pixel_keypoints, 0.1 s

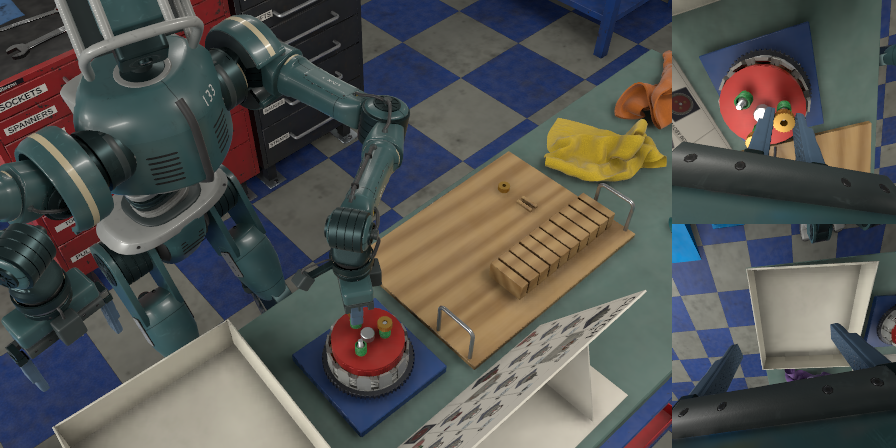R -354 176 1006, 6 66 75, 68 -57 46, 110. L 32 147 1249, 5 66 75, -17 -73 66, 24. Base. Camera 2032, -6 -66 -74

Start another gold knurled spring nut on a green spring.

L515566505516624498519638511 B500500500
